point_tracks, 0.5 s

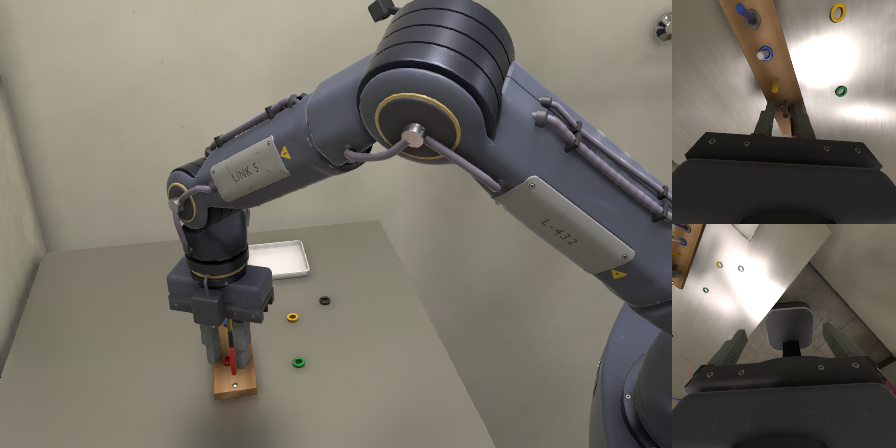R 124 -118 850, 0 87 50, 56 -42 72, 110. L -131 158 800, 0 87 50, 97 12 -21, 26. Camera 1411, 0 -87 -50
0: (438.6, 37.9, 0.790)
1: (407.3, 148.4, 0.803)
2: (452.9, 116.4, 0.896)
10: (218.1, 270.6, 0.741)
11: (244.8, 355.6, 0.796)
12: (209.5, 349.7, 0.805)

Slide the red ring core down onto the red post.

0: (438.6, 38.0, 0.790)
1: (407.3, 148.4, 0.803)
2: (452.9, 116.5, 0.896)
10: (218.3, 269.2, 0.740)
11: (238.2, 353.3, 0.797)
12: (216.0, 349.6, 0.802)
